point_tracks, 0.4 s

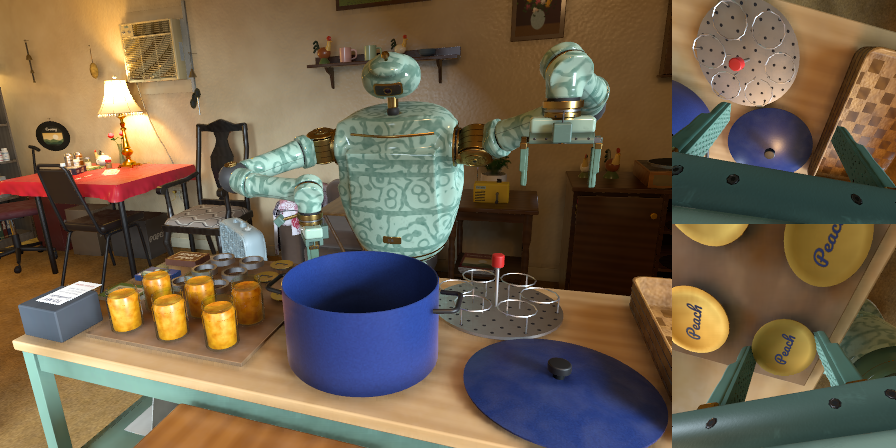R -62 114 1303, 5 96 28, -19 -26 95, 64. L 434 -87 923, 5 96 28, 93 6 -36, 110. Base. Camera 1282, -5 -96 -28
0: (309.7, 222.5, 1.270)
1: (314.8, 269.4, 1.264)
2: (310.4, 258.9, 1.343)
10: (560.9, 116.3, 0.889)
11: (593.1, 179.5, 0.899)
12: (520.2, 178.0, 0.947)
base: (0.000, 0.000, 0.000)

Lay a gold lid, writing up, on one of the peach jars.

0: (291.3, 205.9, 1.235)
1: (296.2, 253.5, 1.232)
2: (293.3, 244.7, 1.303)
10: (560.8, 116.3, 0.889)
11: (593.0, 179.5, 0.900)
12: (520.2, 177.9, 0.947)
